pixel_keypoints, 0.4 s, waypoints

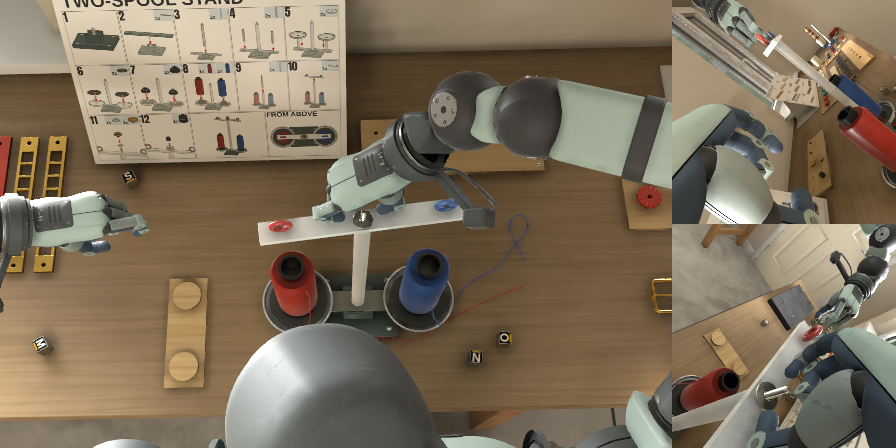R 27 -10 837, 1 35 94, -98 18 -6, 21, tips 13 16 90, 14 63 91, 6 37 62, -8 34 55. L -250 19 915, 42 22 88, -88 35 33, 23, tips 14 -14 91, 14 -64 91, 5 -36 62, -8 -34 55. Base. Camera 1935, -1 -35 -94

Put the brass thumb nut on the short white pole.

R527388443546458451503470451t500500500i500500500m500500500r500500500 L216489500275532501306512499t500500500i500500500m500500500r500500500 B500500500
